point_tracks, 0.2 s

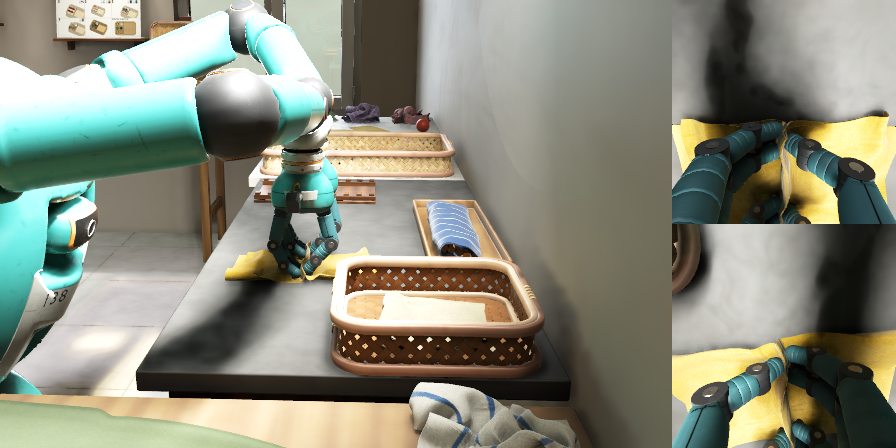R -49 64 1137, -1 96 27, -100 -3 8, 0, tips 0 -8 143, 12 9 145, -12 9 145. L -44 39 1224, -1 96 27, 100 4 -8, 0, tips 0 8 143, 12 -9 145, -12 -10 145. Base. Camera 391, 0 -96 -27
0: (301.5, 187.2, 1.104)
1: (308.7, 266.4, 1.136)
2: (295.3, 266.0, 1.138)
3: (0.000, -0.008, 0.143)
4: (0.012, 0.009, 0.145)
5: (-0.012, 0.009, 0.145)
10: (307.8, 173.6, 1.191)
11: (313.9, 247.6, 1.223)
12: (301.4, 247.1, 1.224)
13: (0.000, 0.008, 0.143)
14: (0.012, -0.009, 0.145)
15: (-0.012, -0.010, 0.145)
base: (0.000, 0.000, 0.000)

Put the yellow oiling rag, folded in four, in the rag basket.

0: (301.4, 186.8, 1.104)
1: (308.7, 266.1, 1.136)
2: (295.3, 265.6, 1.138)
3: (0.000, 0.002, 0.138)
4: (0.012, 0.000, 0.141)
5: (-0.012, 0.000, 0.141)
10: (307.8, 173.1, 1.191)
11: (313.9, 247.0, 1.223)
12: (301.4, 246.6, 1.224)
13: (0.000, -0.004, 0.137)
14: (0.012, 0.000, 0.141)
15: (-0.012, 0.001, 0.141)
